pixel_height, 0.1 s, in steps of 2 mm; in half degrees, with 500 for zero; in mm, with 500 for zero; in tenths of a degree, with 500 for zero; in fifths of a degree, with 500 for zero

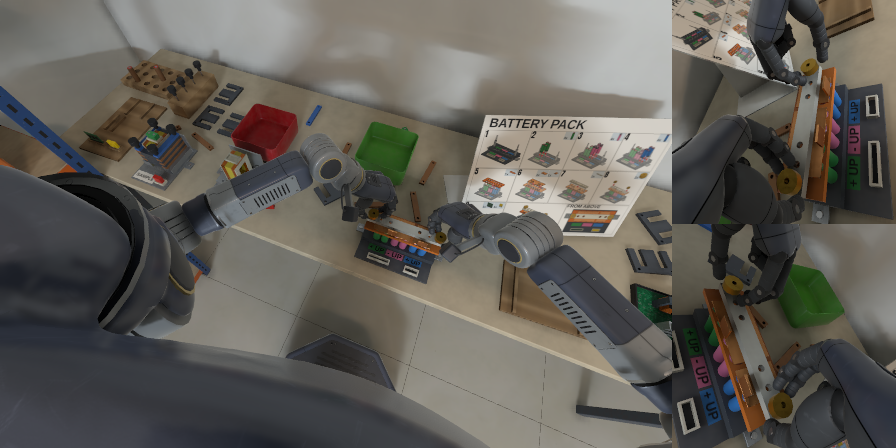R 240 610 288, 0 100 -1, -30 1 95, 29, tips 15 25 124, 24 69 125, 6 69 125, -10 40 66, -21 39 60. L 91 610 352, 0 100 -1, -98 0 -21, 30, tips 15 -24 124, 24 -69 125, 6 -68 125, -10 -40 66, -21 -39 59. Base. Head 22 62. Camera 1557, 0 88 47, 100 0 0

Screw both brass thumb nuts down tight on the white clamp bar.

R440236474500459501501t500500500i500500500m500501500r500500500l500500500 L373212473501458500501t500500500i500499500m499499500r500500500l500500500 B500500500 E500500
